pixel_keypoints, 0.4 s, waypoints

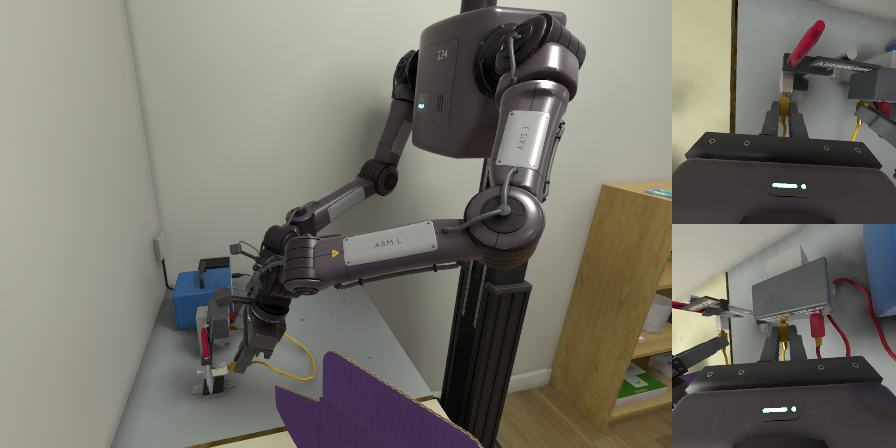R -221 224 810, -43 88 -22, -24 12 96, 13. L -182 264 679, -45 83 32, -24 -46 85, 13. Base. Camera 1371, 2 -94 -34

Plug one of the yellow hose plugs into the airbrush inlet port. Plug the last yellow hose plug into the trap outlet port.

R419572493391644500391642485 L417634490390697480390709495 B499500500
